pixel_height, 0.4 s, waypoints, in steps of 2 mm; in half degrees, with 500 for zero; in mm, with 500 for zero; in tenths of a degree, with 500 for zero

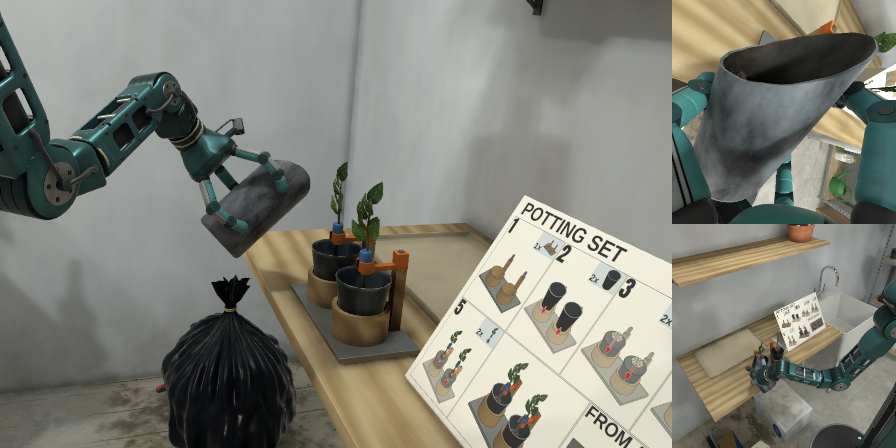R -108 325 1023, 74 66 -9, 19 -34 -92, 103, tips 0 -74 150, 46 27 153, -44 26 153. Base. Camera 1367, 2 32 95, 100 -7 0

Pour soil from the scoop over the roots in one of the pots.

R254213519495537494485t500528501i486492498m512493498 B500500500
